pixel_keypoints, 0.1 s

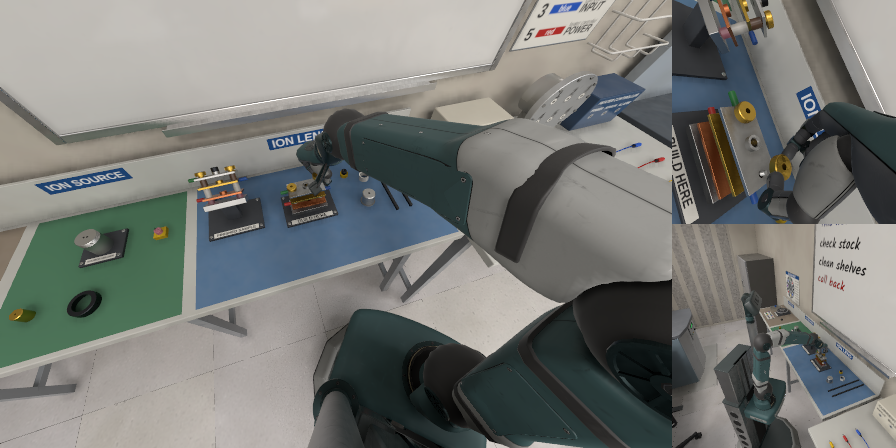R -46 -123 585, 14 37 92, -71 -61 35, 10, tips 20 29 108, 18 63 109, 6 45 63. Base. Head 23 58. Camera 547, 0 -53 -85

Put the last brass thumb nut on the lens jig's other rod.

R471382511485432512480426506t501513493i503484491m500500500
